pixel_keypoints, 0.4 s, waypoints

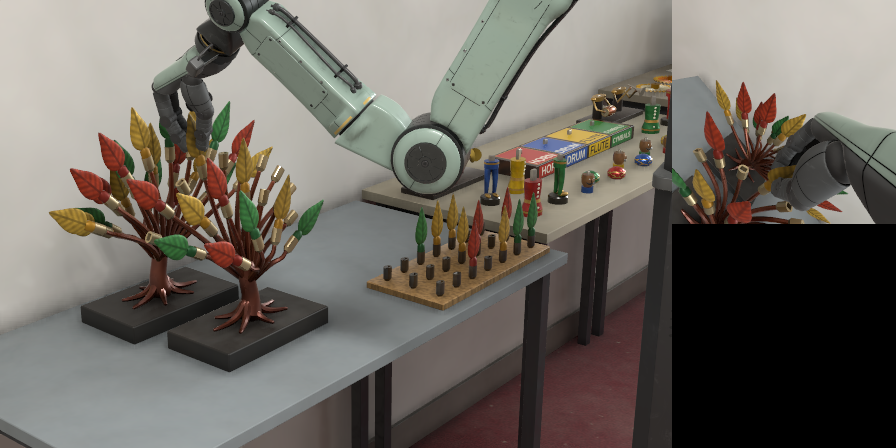R -218 -131 1723, 14 84 53, -83 -20 53, 3, tips 19 43 149, 31 66 150, 8 64 150, -14 52 67. Camera 780, -1 -94 -33

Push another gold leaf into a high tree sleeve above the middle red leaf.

R342268500366377499352372501t500496500i500505500m500505500r500500500
